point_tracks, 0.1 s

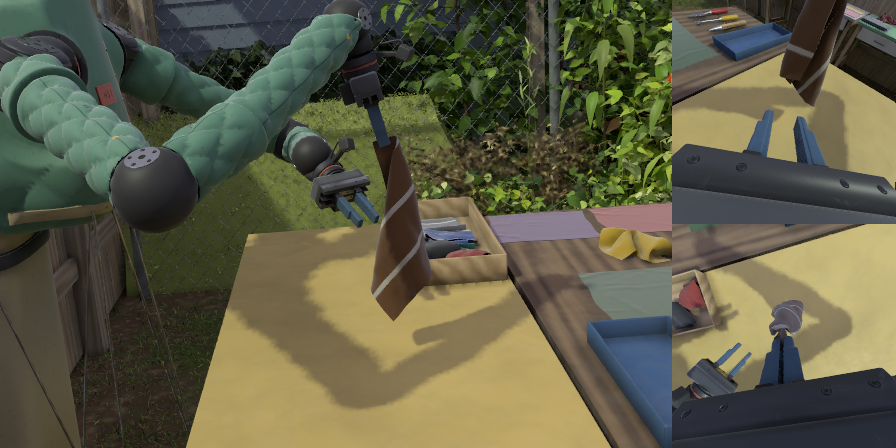R 82 -150 1598, 31 91 26, 0 27 -96, 2. L 58 -11 1781, 52 62 -59, -83 21 -51, 28. Base. Camera 679, -8 -96 -27
0: (360.9, 72.5, 1.567)
1: (381.4, 136.6, 1.609)
2: (382.0, 138.9, 1.587)
10: (333.0, 180.7, 1.851)
11: (354.6, 219.7, 1.769)
12: (374.5, 214.7, 1.793)
base: (0.000, 0.000, 0.000)

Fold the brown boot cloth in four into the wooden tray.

0: (362.0, 71.7, 1.575)
1: (383.1, 136.0, 1.612)
2: (382.0, 138.2, 1.592)
10: (330.9, 180.5, 1.840)
11: (355.5, 218.9, 1.759)
12: (374.6, 213.5, 1.786)
